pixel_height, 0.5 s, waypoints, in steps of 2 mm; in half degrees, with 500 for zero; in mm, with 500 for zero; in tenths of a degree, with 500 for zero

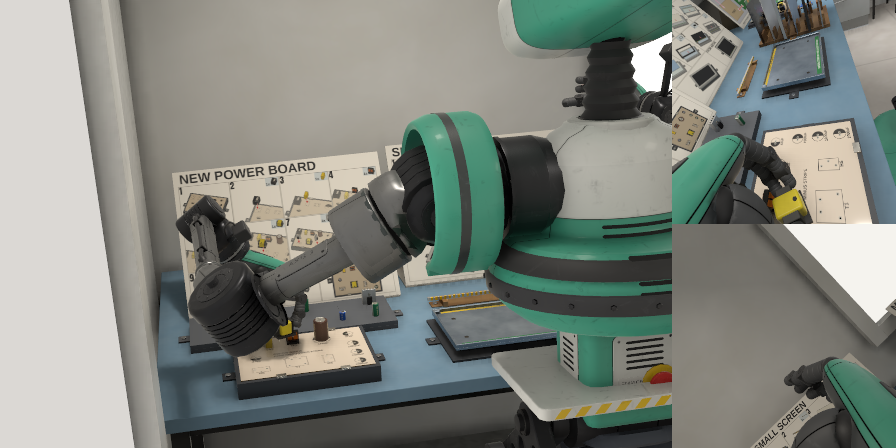R 406 298 1600, -90 5 43, 42 -11 90, 96, tips 15 -12 123, 21 106 124, 4 106 125, -13 107 122, -28 104 102. L -126 617 1398, 12 97 -23, -83 -3 -56, 30, tips 15 -23 124, 23 -68 125, 6 -68 125, -10 -43 55, -22 -42 51. Base. Camera 1505, -2 31 95, 100 6 0

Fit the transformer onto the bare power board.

R575091604500500500500 L297342431499548500485t501489497i499506499m501505498r500500500l500500500 B500500500
